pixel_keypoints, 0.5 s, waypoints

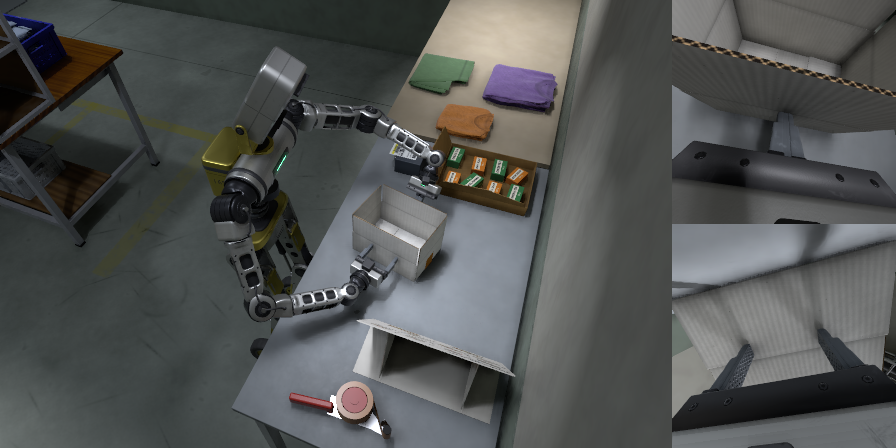R 162 105 1613, 59 -59 56, -81 -43 40, 90. L 286 -45 1705, -34 90 28, -81 -43 40, 0. Base. Camera 1411, -4 -63 -77

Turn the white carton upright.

R522584496 L590437506573479507581483504 B500500500
